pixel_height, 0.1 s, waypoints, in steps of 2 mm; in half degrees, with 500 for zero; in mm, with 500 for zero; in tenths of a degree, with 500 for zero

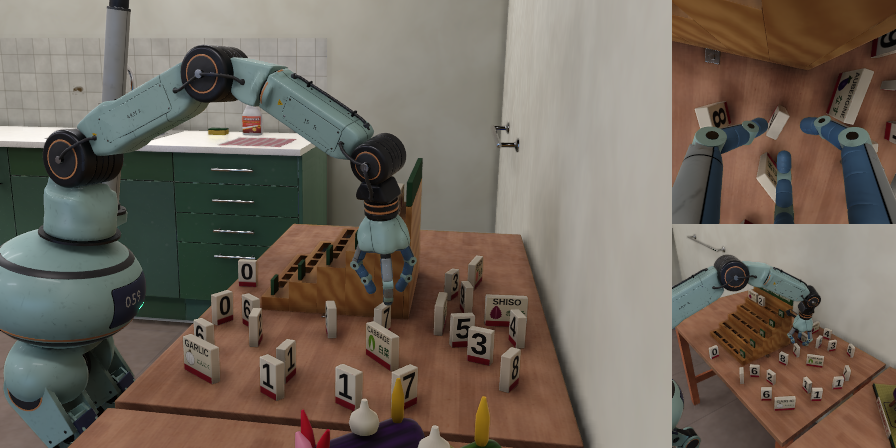R 94 420 1216, 9 98 18, 87 1 -49, 43, tips 0 -30 146, 26 15 146, -25 15 146. Base. Camera 1333, 0 24 97, 100 0 0

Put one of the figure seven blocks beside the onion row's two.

R385299446500500500501t500499500i500500500m499501500 B500500500
